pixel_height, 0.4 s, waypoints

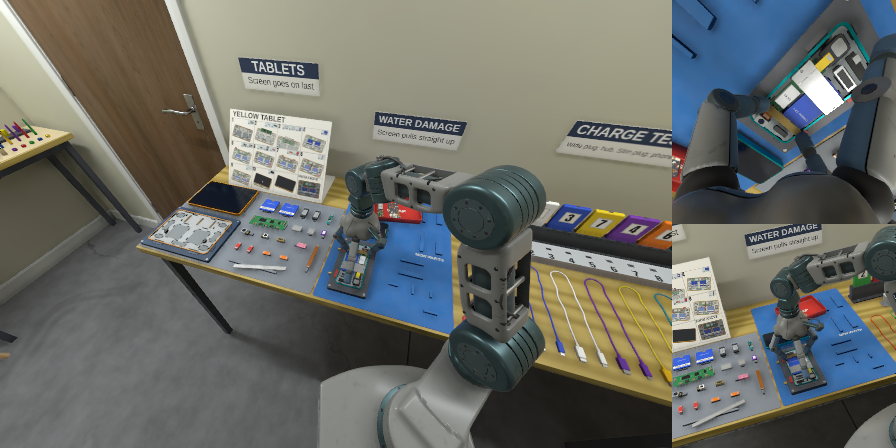R 68 599 476, 0 100 0, -96 0 29, 56, tips 0 -38 157, 124 0 139, 0 37 156, -123 0 139. Base. Camera 634, 0 72 70, 100 0 0

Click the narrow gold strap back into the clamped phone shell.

R357245048499500500476t500510497i488500509m500487496r512500509 B500500500
